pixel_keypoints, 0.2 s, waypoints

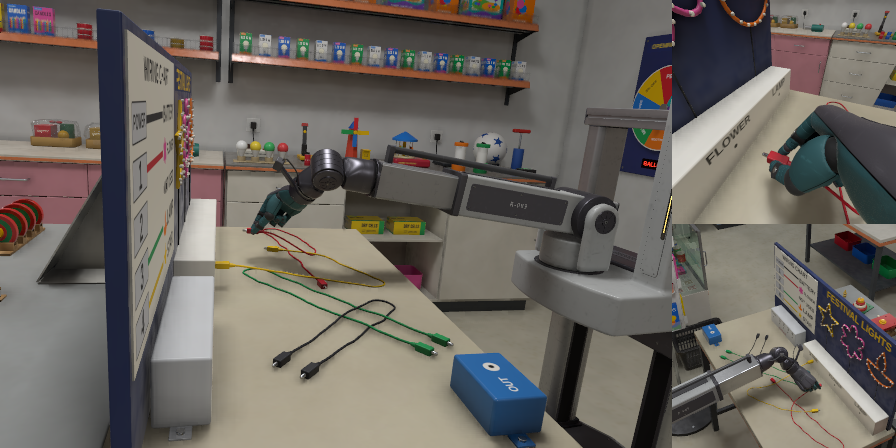R -184 11 1159, -61 79 1, -28 -23 93, 0, tips 18 40 121, 16 64 122, 7 32 70, -8 29 64, -17 31 57. Base. Camera 363, 7 -97 -23

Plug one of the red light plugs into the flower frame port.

R439454499407515505407512505t501512495i502488497m500500500r500500499l501500501
